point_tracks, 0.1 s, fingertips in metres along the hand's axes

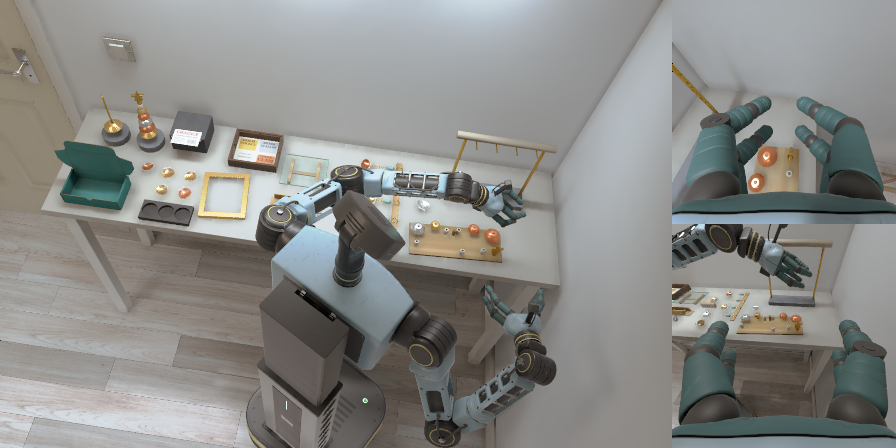R 449 185 1498, 1 -62 79, 100 6 4, 112, tips 19 -66 131, 19 66 131, -19 66 131, -19 -66 131. L 515 -37 1696, 84 28 47, 2 84 -54, 25, tips 19 21 131, 19 -21 131, -19 -21 131, -19 21 131. Base. Camera 1608, 6 -53 -85
0: (523.8, 332.3, 1.403)
1: (486.7, 294.6, 1.495)
2: (538.0, 297.8, 1.500)
3 thumb: (0.019, -0.066, 0.131)
4 index: (0.019, 0.066, 0.131)
5 middle: (-0.019, 0.066, 0.131)
6 ring: (-0.019, -0.066, 0.131)
10: (484.4, 197.6, 1.640)
11: (516.0, 216.6, 1.684)
12: (513.0, 203.5, 1.708)
13 thumb: (0.019, 0.021, 0.131)
14 index: (0.019, -0.021, 0.131)
15 middle: (-0.019, -0.021, 0.131)
16 ring: (-0.019, 0.021, 0.131)
base: (0.000, 0.000, 0.000)

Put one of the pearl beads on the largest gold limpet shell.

0: (523.6, 332.2, 1.403)
1: (486.5, 294.6, 1.495)
2: (537.8, 297.7, 1.500)
10: (477.9, 205.9, 1.668)
11: (509.3, 224.4, 1.712)
12: (506.4, 211.2, 1.736)
16 ring: (-0.019, 0.022, 0.131)
